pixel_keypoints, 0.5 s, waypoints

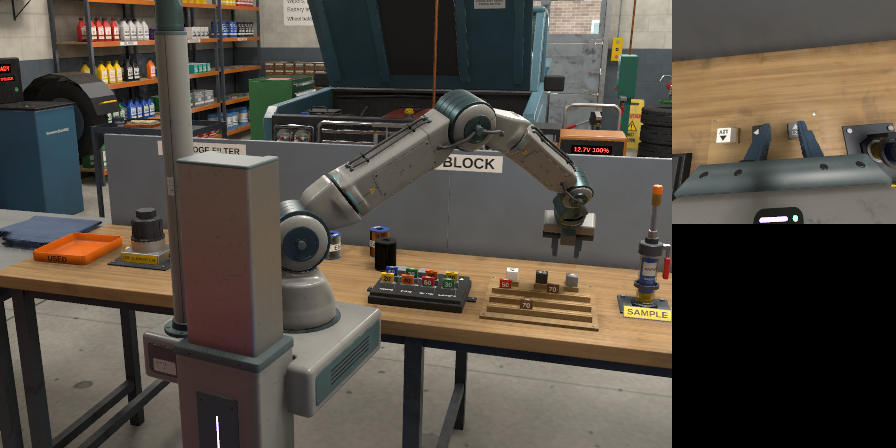R 548 65 1697, 17 64 75, 96 8 -28, 38. Base. Camera 615, 0 -96 -27

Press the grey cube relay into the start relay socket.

R739511507722556506748559506 B500500500
